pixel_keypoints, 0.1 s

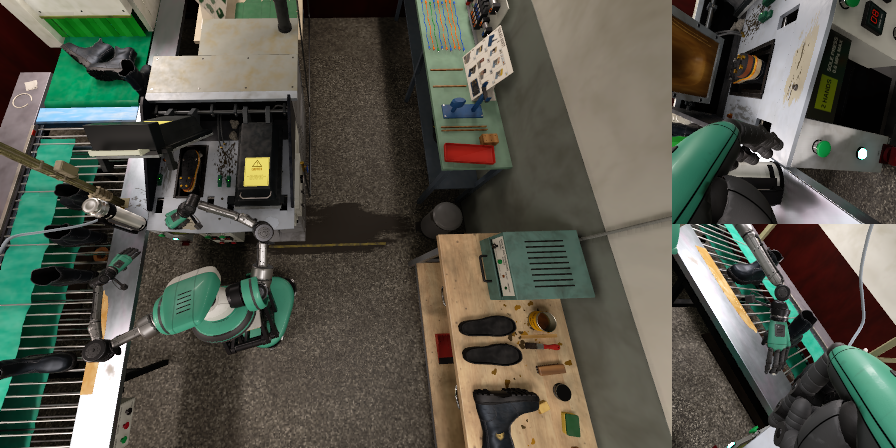R -761 17 1289, -27 27 92, -83 42 -37, 0, tips 21 44 80, 18 47 124, 6 44 74, -10 40 66, -22 39 59. L -1174 209 1509, -37 1 93, -53 82 -23, 96, tips 16 12 123, 21 -106 124, 4 -106 126, -13 -107 121, -28 -103 103. Base. Camera 2448, 1 -27 -96

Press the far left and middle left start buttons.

R337493501347502501343505501t501500500i500501501m500500500r500500500l500500501 L288557501289566500303540501t500501500i500499500m501500500l500498500 B482480559
